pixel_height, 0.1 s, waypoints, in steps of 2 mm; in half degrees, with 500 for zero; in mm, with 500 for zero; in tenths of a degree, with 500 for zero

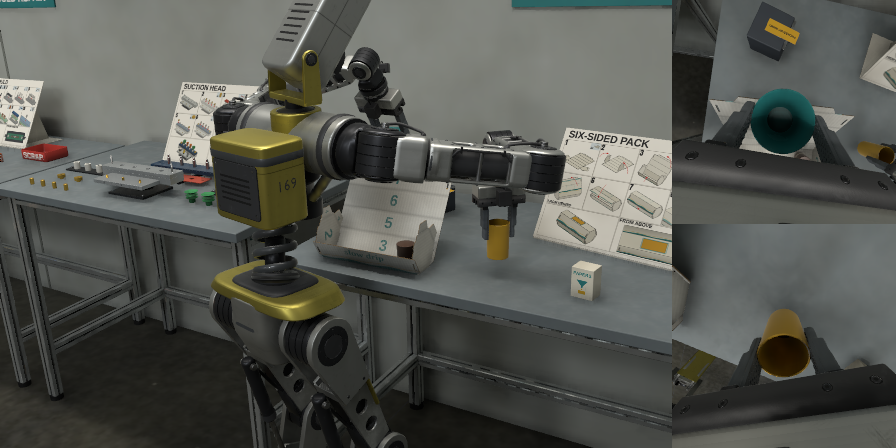R 338 641 1695, 0 100 0, 99 0 16, 50. L 115 441 1930, 31 87 39, 78 0 -62, 71. Base. Camera 1545, -2 33 94, 100 6 0

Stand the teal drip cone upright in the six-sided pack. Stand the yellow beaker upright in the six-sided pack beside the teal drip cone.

R496231453501499500490 L389129553500500499493 B426493600
